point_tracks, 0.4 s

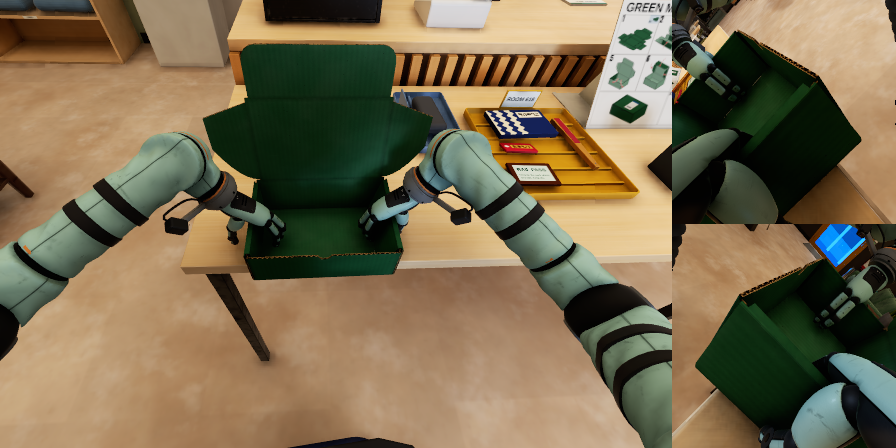R 94 20 591, 4 61 79, -100 5 2, 25, tips 13 26 103, 18 64 105, 4 65 105. L -152 30 571, -16 61 78, -98 -2 -19, 61, tips 13 -3 104, 18 -77 106, 3 -77 105. Base. Head -8 39. Camera 1275, 3 -61 -79
0: (389.5, 190.5, 0.496)
1: (395.2, 232.7, 0.591)
2: (371.8, 233.9, 0.591)
3: (0.013, 0.026, 0.103)
4: (0.018, 0.064, 0.105)
5: (0.004, 0.065, 0.105)
10: (250.5, 195.9, 0.478)
11: (231.8, 239.0, 0.564)
12: (276.2, 239.2, 0.579)
13: (0.013, -0.003, 0.104)
14: (0.018, -0.077, 0.106)
15: (0.003, -0.077, 0.105)
base: (0.000, 0.000, 0.000)
head: (-0.140, 0.689)

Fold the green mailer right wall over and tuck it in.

0: (390.7, 190.4, 0.498)
1: (390.1, 232.8, 0.593)
2: (379.9, 233.4, 0.593)
3: (0.014, 0.038, 0.100)
4: (0.017, 0.046, 0.101)
5: (0.004, 0.052, 0.102)
10: (252.4, 199.8, 0.486)
11: (231.9, 241.5, 0.570)
12: (275.3, 242.4, 0.587)
14: (0.017, -0.073, 0.106)
15: (0.004, -0.077, 0.107)
head: (-0.138, 0.688)
